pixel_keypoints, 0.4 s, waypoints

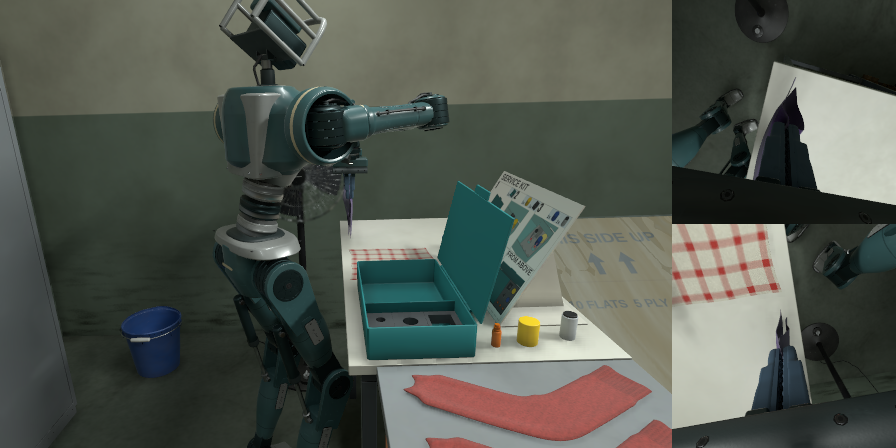R 44 -96 1435, 1 96 29, -100 2 -5, 2. L 43 -169 1687, 2 96 27, 100 -4 4, 2. Base. Camera 1309, -3 -96 -28

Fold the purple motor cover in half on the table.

R514405502519460503509460502 L511390502516437502507437502 B500500500
